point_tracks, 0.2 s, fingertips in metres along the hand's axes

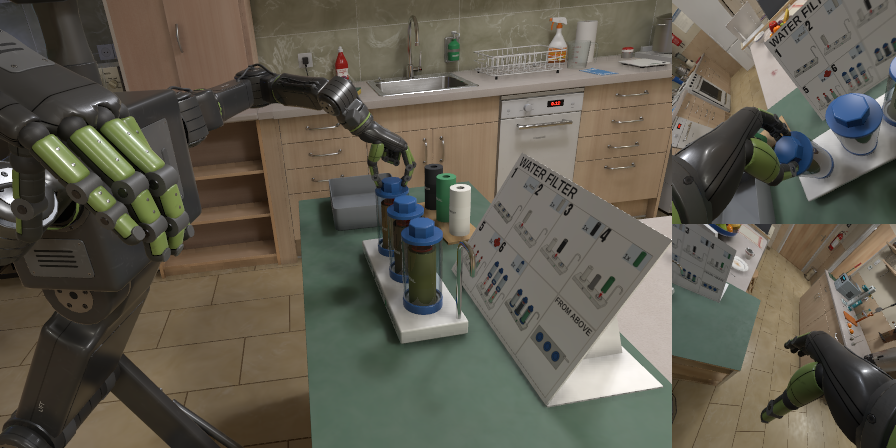R -166 3 343, 8 90 42, 98 1 -21, 96, tips 15 -12 123, 21 106 124, 4 106 125, -13 107 122, -28 104 102. L 124 -96 1094, 9 91 40, -99 12 -5, 39, tips 15 -20 124, 24 -73 126, 6 -74 125, -10 -43 56, -22 -42 51. Base. Camera 595, -9 -90 -42
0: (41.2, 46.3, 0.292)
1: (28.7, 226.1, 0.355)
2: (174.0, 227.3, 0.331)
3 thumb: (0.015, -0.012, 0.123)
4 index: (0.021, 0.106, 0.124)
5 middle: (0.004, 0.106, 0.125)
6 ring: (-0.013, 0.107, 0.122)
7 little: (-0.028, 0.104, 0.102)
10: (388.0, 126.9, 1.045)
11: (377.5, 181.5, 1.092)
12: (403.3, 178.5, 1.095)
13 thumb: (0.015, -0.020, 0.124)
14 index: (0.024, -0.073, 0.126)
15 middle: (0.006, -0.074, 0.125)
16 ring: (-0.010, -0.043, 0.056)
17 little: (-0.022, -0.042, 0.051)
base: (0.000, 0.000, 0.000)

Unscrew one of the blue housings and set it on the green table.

0: (40.5, 46.3, 0.292)
1: (28.4, 226.2, 0.355)
2: (173.7, 227.2, 0.331)
10: (387.4, 127.1, 1.045)
11: (381.8, 182.4, 1.085)
12: (397.5, 177.6, 1.104)
13 thumb: (0.018, -0.042, 0.119)
14 index: (0.022, -0.058, 0.122)
15 middle: (0.006, -0.060, 0.121)
16 ring: (-0.010, -0.043, 0.055)
17 little: (-0.021, -0.042, 0.051)
